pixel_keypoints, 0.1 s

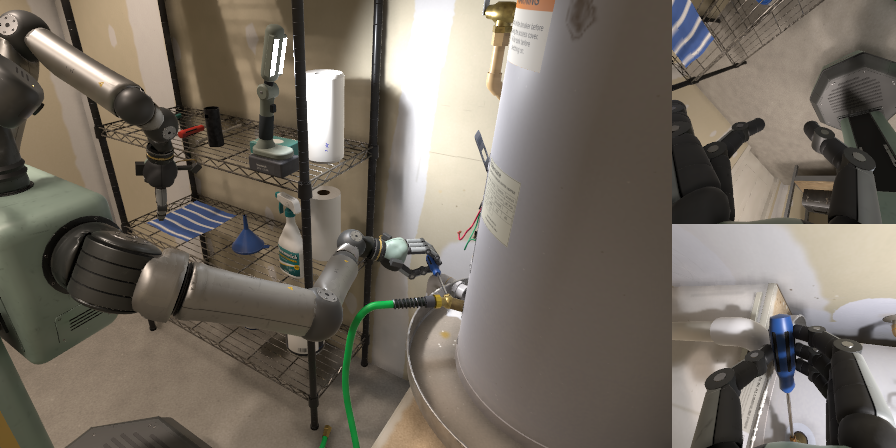R 260 107 1195, 94 24 23, 31 -87 -39, 18, tips 0 -19 144, 23 16 146, 0 17 146, -23 18 146. L -447 -45 1105, -25 74 62, 35 67 -66, 45, tips 0 33 145, 23 -103 129, 0 -30 146, -23 -101 131. Camera 1355, 0 -88 -48

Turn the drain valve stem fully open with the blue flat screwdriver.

R558535489593564490598555496t500529485i500485494m500484494r500483493 L325414500326485498323458502t500500500i500500501m500500500r500497498
